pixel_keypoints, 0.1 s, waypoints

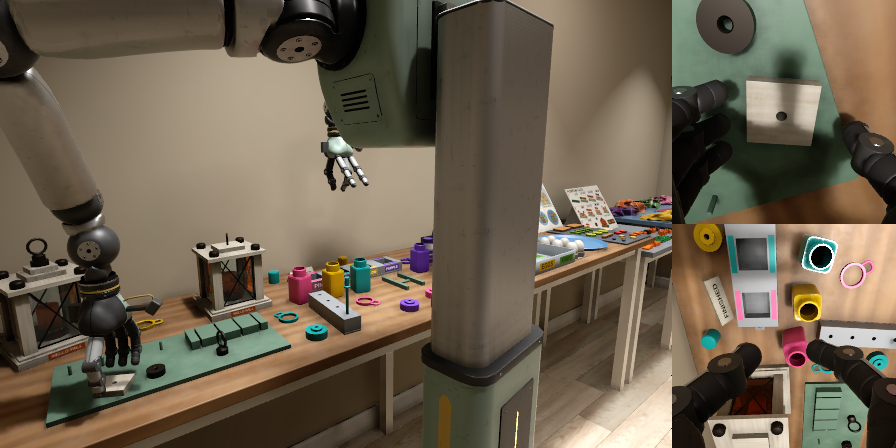R 7 -119 1164, 3 98 18, 61 13 -79, 29, tips 0 -24 145, 23 102 129, 0 23 146, -23 101 131. L -407 267 685, 2 98 18, 13 18 -98, 74, tips 0 49 145, 23 -44 147, 0 -43 147, -23 -43 147. Base. Camera 426, -2 -98 -18

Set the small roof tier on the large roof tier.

R500382500496441503507442497t500499500i500499500m500500500r500503497 L269635505266748510288707500t500496500i500503500m500502500r500502500 B500500500
